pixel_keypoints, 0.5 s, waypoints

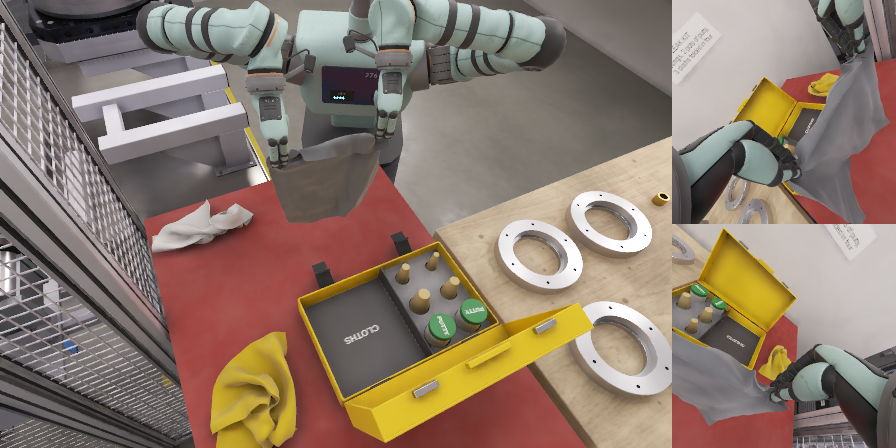R -98 -116 701, -2 59 81, 12 80 -58, 0, tips 11 34 106, 18 43 106, 3 42 107. L 87 -174 750, -3 59 81, -5 -81 59, 0, tips 15 -31 105, 18 -43 105, 4 -38 105. Base. Camera 792, 3 -59 -81

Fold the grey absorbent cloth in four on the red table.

R438318500t506534484i498479489m501487493 L554280500t501470485i498518491m501509495
